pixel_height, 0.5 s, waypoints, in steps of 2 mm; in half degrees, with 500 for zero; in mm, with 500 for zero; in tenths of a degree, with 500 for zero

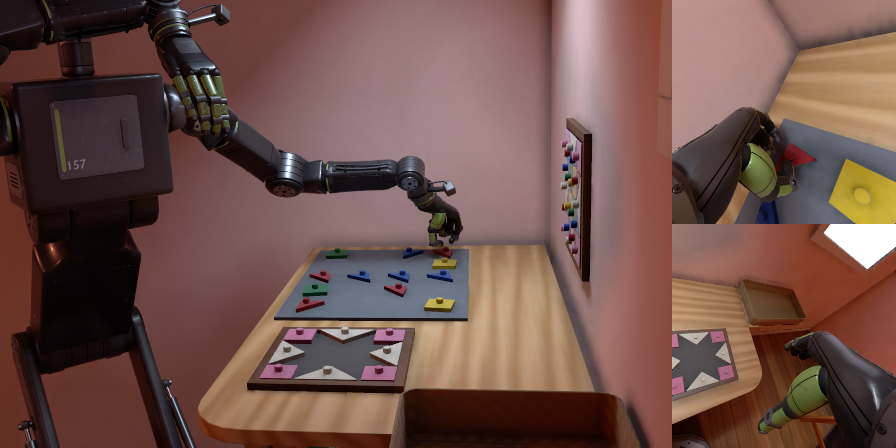R -212 113 1229, 0 100 0, 56 0 -83, 96, tips 15 -12 123, 21 106 124, 4 106 125, -13 107 122, -28 104 102. L 240 502 1848, -1 100 1, -74 0 -67, 14, tips 17 -26 106, 17 -68 108, 7 -43 74, -10 -40 66, -22 -39 60. Base. Camera 1311, -1 23 97, 100 6 0

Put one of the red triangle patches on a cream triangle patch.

R204123599500500500500 L445251398500500500493t501495500i501506500m500499499r500500500l500500500 B500500500
